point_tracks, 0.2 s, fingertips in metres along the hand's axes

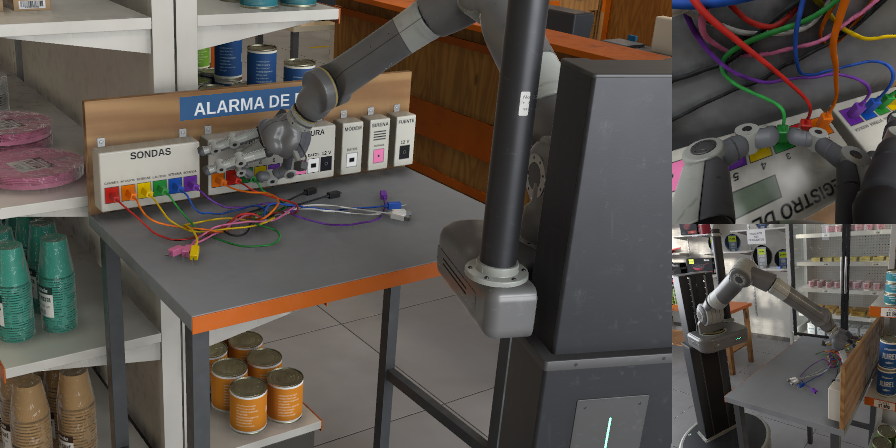R -182 -99 1973, -59 63 50, -75 -21 -63, 8, tips 0 -18 157, 30 126 156, 0 13 160, -30 123 159. Camera 687, 4 -93 -36
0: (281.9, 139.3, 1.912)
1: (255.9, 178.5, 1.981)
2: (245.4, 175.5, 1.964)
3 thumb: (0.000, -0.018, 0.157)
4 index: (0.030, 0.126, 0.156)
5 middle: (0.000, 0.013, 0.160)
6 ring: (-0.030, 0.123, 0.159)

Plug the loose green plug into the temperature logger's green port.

0: (278.1, 137.4, 1.922)
1: (251.0, 176.0, 1.989)
2: (243.4, 173.8, 1.976)
3 thumb: (0.000, 0.003, 0.144)
5 middle: (0.000, -0.019, 0.135)
6 ring: (-0.030, 0.130, 0.152)
